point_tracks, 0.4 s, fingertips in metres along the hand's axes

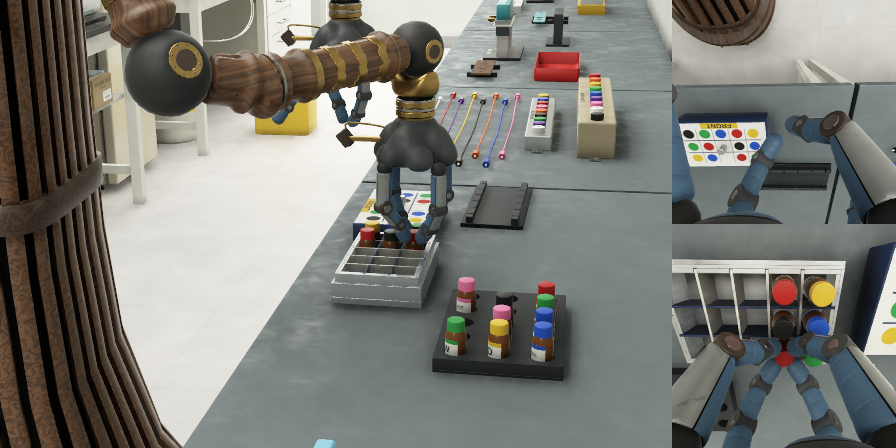R 123 9 1743, 2 95 31, 84 -18 52, 17, tips 0 -18 178, 19 0 178, 0 19 178, -18 0 178. L 22 -200 2076, 3 95 31, -53 -25 81, 12, tips 0 16 179, 146 0 158, 0 -16 179, -146 0 158. Camera 625, -2 -95 -31
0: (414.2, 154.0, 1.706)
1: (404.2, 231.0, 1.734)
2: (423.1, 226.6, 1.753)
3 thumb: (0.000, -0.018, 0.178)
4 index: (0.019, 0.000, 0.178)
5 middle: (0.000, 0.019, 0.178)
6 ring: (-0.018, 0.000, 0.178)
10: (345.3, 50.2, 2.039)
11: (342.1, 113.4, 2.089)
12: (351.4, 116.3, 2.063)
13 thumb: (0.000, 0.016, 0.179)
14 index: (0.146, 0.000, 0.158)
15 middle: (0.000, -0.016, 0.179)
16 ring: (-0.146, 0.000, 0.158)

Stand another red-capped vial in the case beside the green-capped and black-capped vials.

0: (414.3, 154.0, 1.706)
1: (403.2, 231.3, 1.732)
2: (424.2, 226.4, 1.754)
3 thumb: (0.000, -0.021, 0.179)
4 index: (0.022, 0.000, 0.178)
5 middle: (0.000, 0.022, 0.179)
6 ring: (-0.020, 0.000, 0.179)
10: (345.3, 50.3, 2.039)
11: (342.2, 113.4, 2.089)
12: (351.5, 116.3, 2.064)
13 thumb: (0.000, 0.016, 0.178)
